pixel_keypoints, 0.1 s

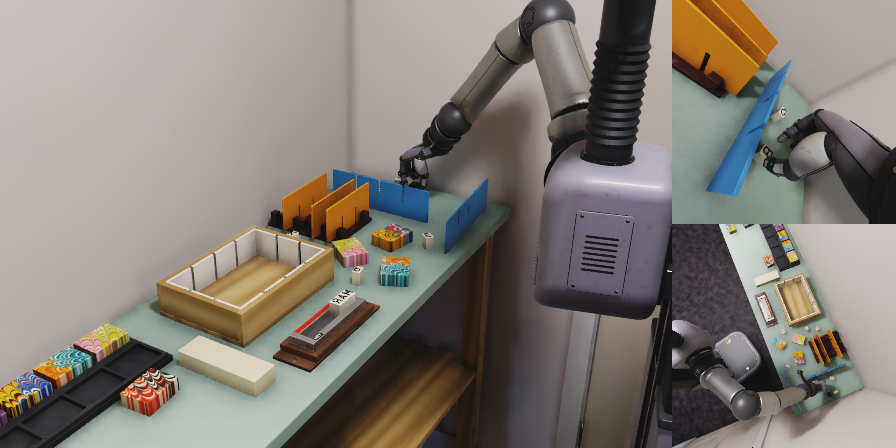R 166 -77 1715, 1 90 43, -66 -31 68, 15, tips 13 20 104, 13 59 105, 6 36 62, -9 34 55. Base. Camera 734, -1 -90 -44

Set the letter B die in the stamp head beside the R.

R577378504581459504570452504t500499500i500499500m500500500r500500500 B500500500
